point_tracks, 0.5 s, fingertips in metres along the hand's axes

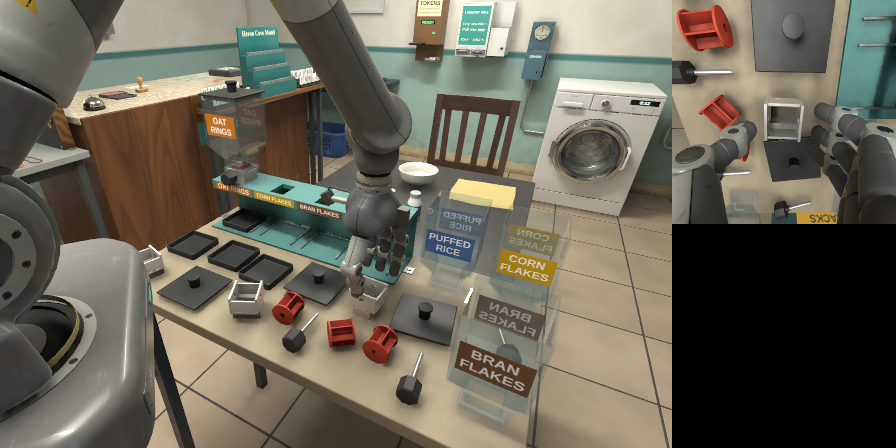R 64 93 712, 0 88 48, 54 -40 73, 67, tips 0 -46 176, 30 44 178, 0 44 178, -30 44 178. Base. Camera 512, 0 -88 -48
0: (371.7, 215.8, 0.654)
1: (357.1, 284.1, 0.679)
2: (379.3, 260.9, 0.744)
3 thumb: (0.000, -0.046, 0.176)
4 index: (0.030, 0.044, 0.178)
5 middle: (0.000, 0.044, 0.178)
6 ring: (-0.030, 0.044, 0.178)
base: (0.000, 0.000, 0.000)

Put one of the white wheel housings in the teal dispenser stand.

0: (370.8, 231.7, 0.669)
1: (356.5, 298.0, 0.694)
2: (378.3, 273.9, 0.759)
3 thumb: (0.000, -0.047, 0.176)
4 index: (0.030, 0.045, 0.178)
5 middle: (0.000, 0.045, 0.178)
6 ring: (-0.030, 0.045, 0.178)
